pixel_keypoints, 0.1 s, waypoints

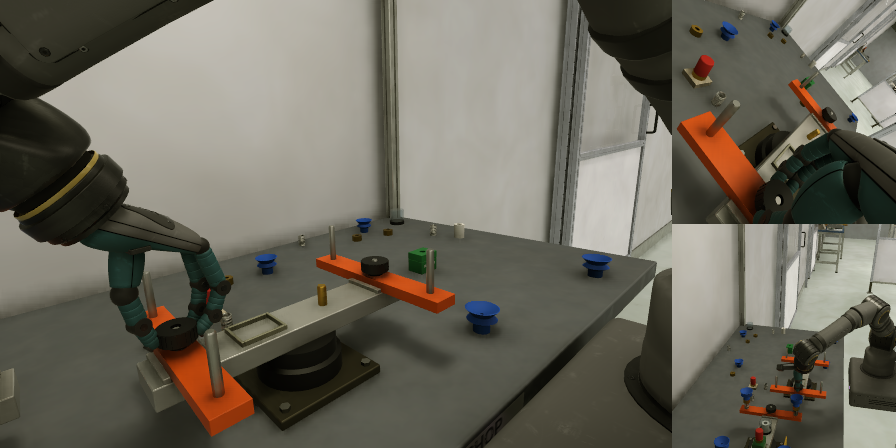R -133 85 319, 5 97 23, 68 -21 70, 23, tips 14 21 105, 18 56 105, 3 57 105. Base. Camera 247, -6 -97 -23

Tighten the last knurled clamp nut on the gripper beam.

R316437503322661524358643481t500515495i500491498m500494498 B500500500
